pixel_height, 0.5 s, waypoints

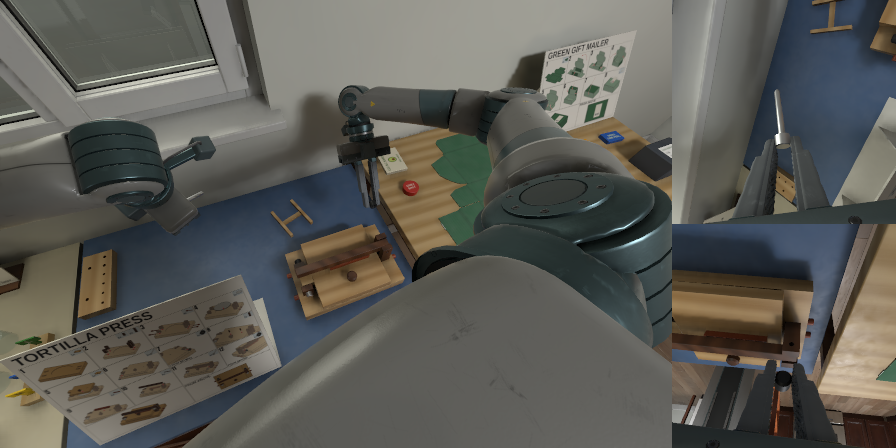R 101 632 477, 19 77 -61, 96 0 29, 19. L -302 435 311, -33 86 39, 68 51 -53, 17. Base. Head -39 57. Camera 815, 1 84 54, 100 -1 0

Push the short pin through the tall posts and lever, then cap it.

R372201184500500500482 L172208382500500501483 B393429587 E500500
